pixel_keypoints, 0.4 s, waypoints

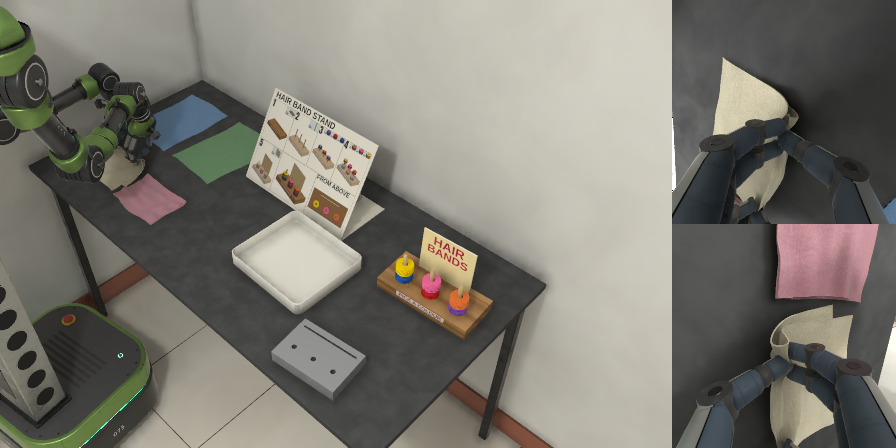R -640 -206 2257, -26 88 39, -56 19 -81, 0, tips 0 -3 141, 12 9 145, -12 8 145. L -733 -267 2321, -20 91 36, 45 -24 86, 0, tips 0 3 142, 12 -7 145, -12 -7 145. Base. Camera 2214, 0 -73 -69

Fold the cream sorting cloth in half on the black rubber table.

R309347500308398503298400496t500483505i500510502m500511502 L283323500284374503276376496t500517503i500489501m500489501 B500500500
